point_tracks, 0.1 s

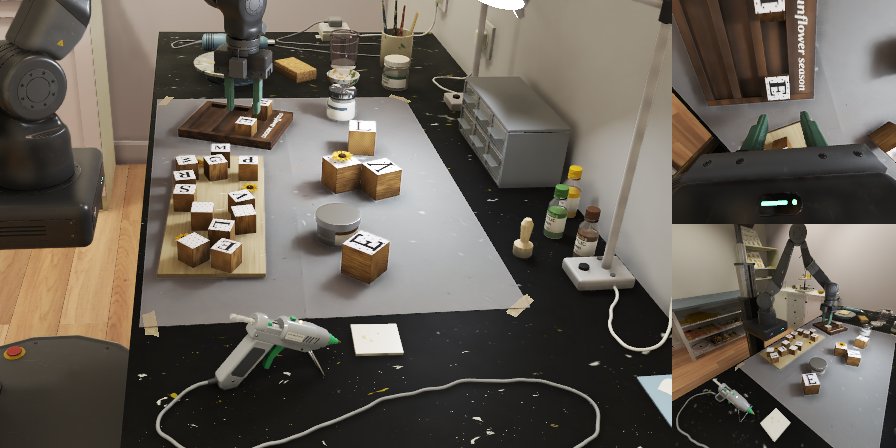R -194 -248 1765, -5 86 50, 97 15 -16, 46. Base. Camera 764, 5 -87 -49
0: (242.2, 49.5, 1.705)
1: (227.7, 102.8, 1.771)
2: (257.7, 106.8, 1.760)
base: (0.000, 0.000, 0.000)

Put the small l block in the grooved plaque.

0: (240.0, 58.8, 1.653)
1: (225.0, 113.5, 1.718)
2: (256.1, 117.5, 1.708)
